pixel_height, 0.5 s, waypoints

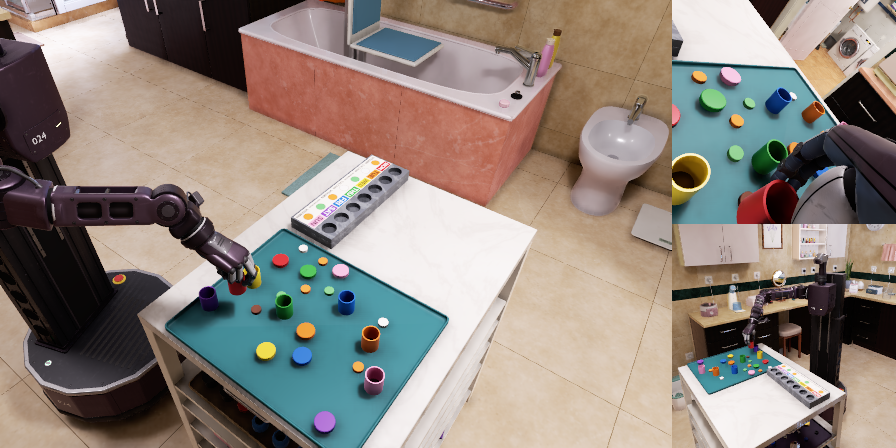R -186 726 643, 0 100 0, 97 0 -22, 28, tips 13 18 104, 20 59 105, 5 59 105, -8 34 53, -17 33 47. Base. Camera 823, 1 67 74, 100 -1 0

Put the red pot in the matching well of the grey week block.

R261234107500522500485t501516496i499492499m499491498r500500497l500500497
